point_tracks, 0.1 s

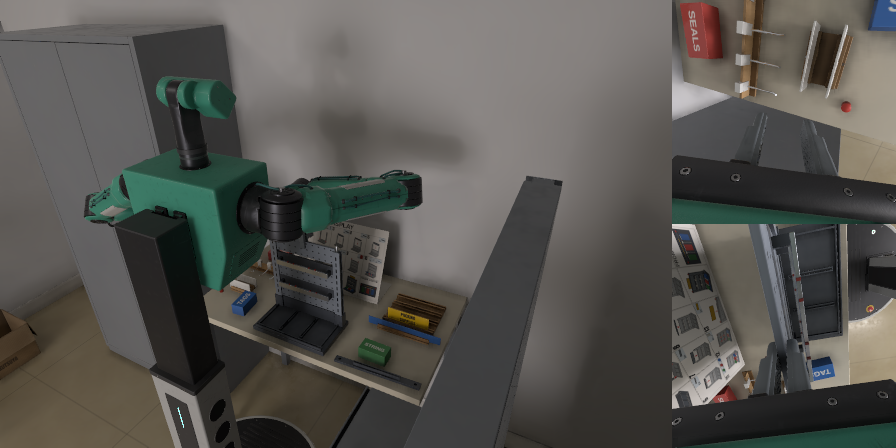R -114 71 1585, 4 88 48, -49 43 -76, 7. L -456 104 1869, 21 67 71, -46 71 -54, 36. Base. Camera 1149, -4 -88 -48
0: (300.6, 213.2, 1.527)
1: (305.2, 241.2, 1.595)
2: (301.1, 244.8, 1.574)
10: (215.4, 228.8, 1.784)
11: (223.0, 252.6, 1.854)
12: (230.8, 242.8, 1.884)
base: (0.000, 0.000, 0.000)

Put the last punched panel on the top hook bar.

0: (300.9, 215.4, 1.532)
1: (304.9, 243.7, 1.597)
2: (301.9, 246.3, 1.581)
10: (215.4, 228.8, 1.784)
11: (222.9, 252.6, 1.854)
12: (230.8, 242.8, 1.884)
